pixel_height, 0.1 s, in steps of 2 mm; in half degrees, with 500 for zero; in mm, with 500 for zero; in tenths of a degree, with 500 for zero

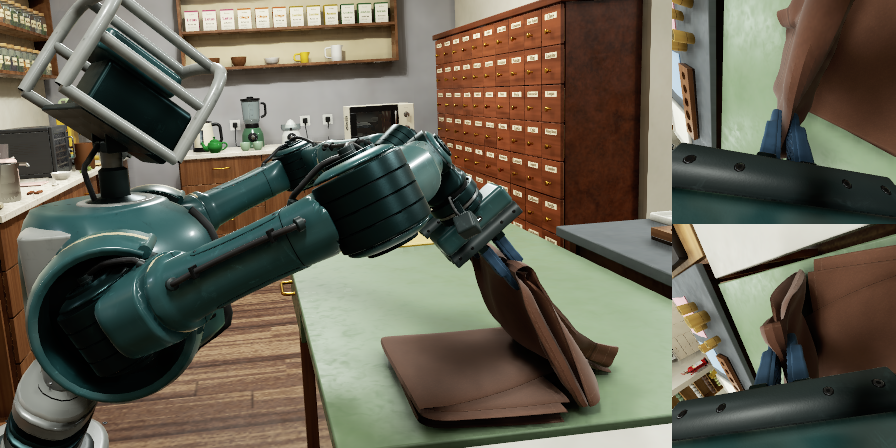R 231 258 917, 61 79 9, -78 61 -11, 8. L 214 257 1102, 61 79 8, -78 61 -10, 8. Base. Camera 1238, -1 18 98, 100 6 0

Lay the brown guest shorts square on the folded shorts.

R504286483500500497499 L466256483501500497498 B500500500
